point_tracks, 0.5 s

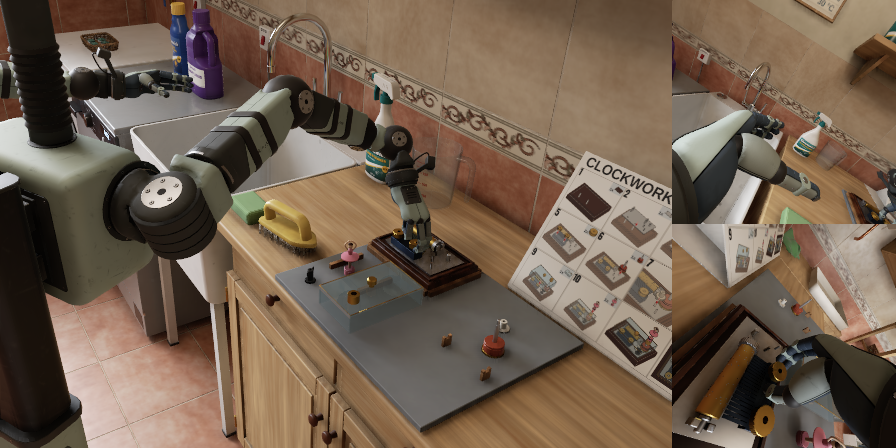R 157 36 1303, -3 86 50, 34 48 -81, 31, tips 13 18 104, 19 63 105, 6 62 105, -8 35 51. L -357 -307 1462, 93 32 -19, -33 47 -82, 81, tips 13 10 103, 18 -89 104, 3 -89 105, -11 -90 102. Base. Camera 761, 3 -86 -51
0: (418.9, 187.6, 1.242)
1: (407.8, 234.5, 1.324)
2: (419.0, 247.5, 1.282)
3: (0.013, 0.018, 0.104)
4: (0.019, 0.063, 0.105)
5: (0.006, 0.062, 0.105)
6: (-0.008, 0.035, 0.051)
10: (130.1, 72.0, 1.485)
11: (164.1, 93.4, 1.421)
12: (187.9, 80.2, 1.503)
13: (0.013, 0.010, 0.103)
14: (0.018, -0.089, 0.104)
15: (0.003, -0.089, 0.105)
16: (-0.011, -0.090, 0.102)
base: (0.000, 0.000, 0.000)

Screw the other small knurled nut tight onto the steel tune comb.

0: (419.3, 188.1, 1.239)
1: (401.1, 238.9, 1.306)
2: (426.1, 243.6, 1.294)
3: (0.012, 0.018, 0.104)
4: (0.019, 0.061, 0.105)
5: (0.006, 0.061, 0.106)
6: (-0.008, 0.034, 0.055)
10: (129.9, 71.8, 1.485)
11: (163.9, 93.3, 1.420)
12: (187.7, 80.1, 1.503)
